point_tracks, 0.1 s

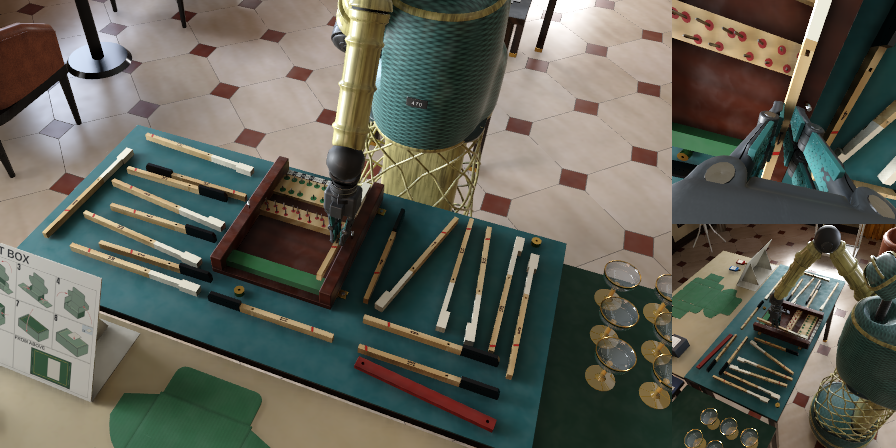R 11 23 1553, -5 72 69, 94 28 -22, 11. Base. Camera 2050, 2 -68 -73
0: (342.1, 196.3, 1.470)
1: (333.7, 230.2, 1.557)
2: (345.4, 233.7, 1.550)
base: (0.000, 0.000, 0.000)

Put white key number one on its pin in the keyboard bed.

0: (341.5, 198.2, 1.475)
1: (335.7, 232.5, 1.560)
2: (343.1, 234.7, 1.556)
